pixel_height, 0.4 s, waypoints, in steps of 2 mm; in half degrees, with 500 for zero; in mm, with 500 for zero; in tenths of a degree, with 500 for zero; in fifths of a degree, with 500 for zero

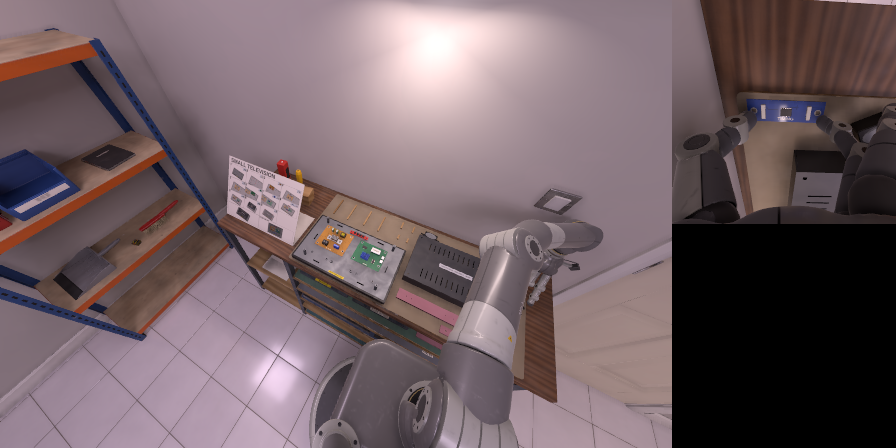R 767 859 410, 0 100 0, -49 0 -87, 83, tips 0 -50 175, 30 124 157, 0 56 178, -30 124 158. Base. Head 28 52. Camera 1742, 0 79 62, 100 0 0

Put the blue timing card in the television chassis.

R520273440500499500483t500506496i500500500m500496500r500500500 B500500500 E499500
